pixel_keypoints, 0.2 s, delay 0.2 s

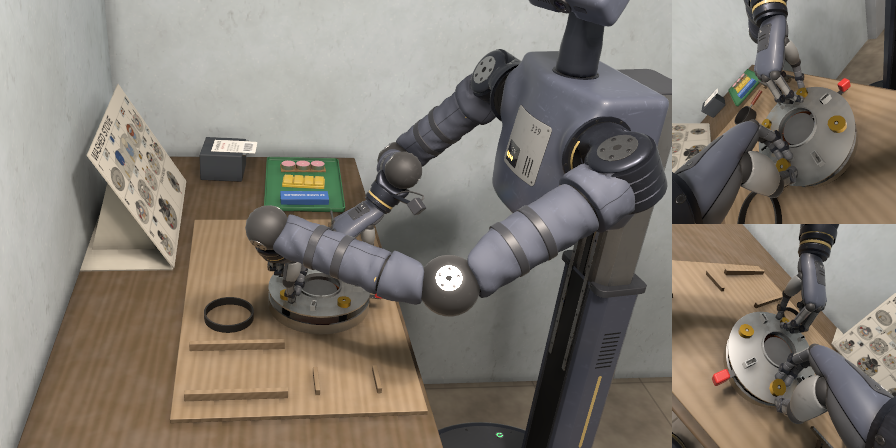R 30 87 1511, -5 88 48, -93 13 -35, 18, tips 9 30 124, 24 64 125, 7 63 124, -10 42 56, -22 42 51. L -84 130 1419, -5 87 49, -23 46 -86, 14, tips 19 -34 123, 23 -59 123, 6 -67 125, -10 -43 56, -22 -42 51. Base. Camera 1732, 5 -87 -48

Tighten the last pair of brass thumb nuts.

R519484498526558502503568494t504492501i499509500m500509501r500498506l501498505 L453516503450610496453586509t497512501i501488502m500493500r500502506l501502505 B500500500
